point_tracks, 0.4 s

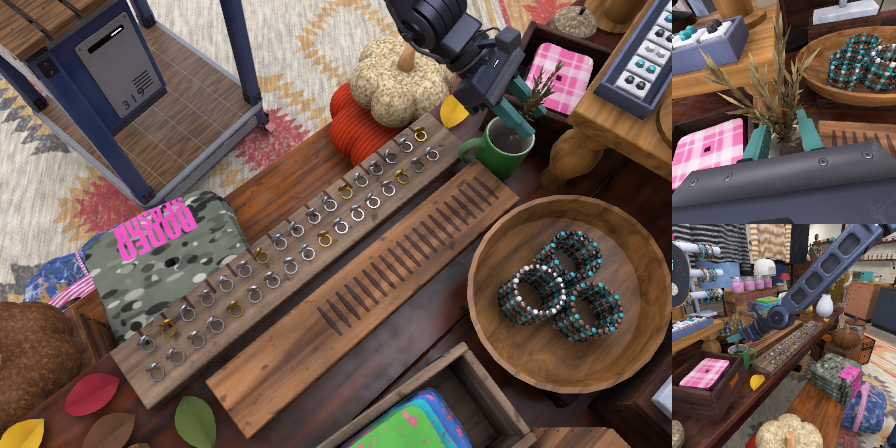R 296 -159 732, 74 62 26, -54 77 -34, 35. Camera 754, 1 -39 -92
0: (477.2, 62.5, 0.701)
1: (536.5, 106.1, 0.741)
2: (522.3, 131.1, 0.722)

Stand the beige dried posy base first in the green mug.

0: (472.9, 73.2, 0.724)
1: (530.1, 115.8, 0.763)
2: (517.2, 138.5, 0.746)
